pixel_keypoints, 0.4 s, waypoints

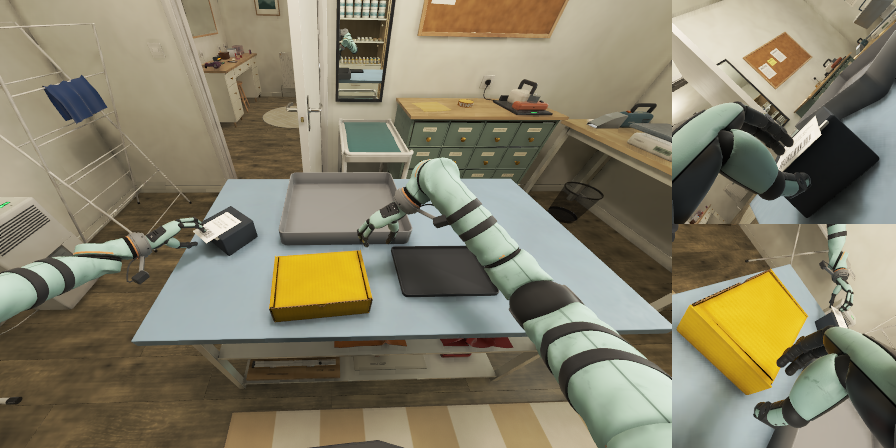R 105 44 580, -2 70 71, -99 7 -9, 44, tips 13 11 104, 18 67 105, 3 68 105. L -395 36 653, 38 22 90, -48 88 -1, 32, tips 13 -17 104, 18 -61 105, 3 -62 105. Base. Head -5 34. Camera 554, 1 -74 -68

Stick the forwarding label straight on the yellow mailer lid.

R548471500553523501527526500t500500500i500500500m500500500 L321500514362523512370503512t500500500i500500500m500500500 B500500500 E500501
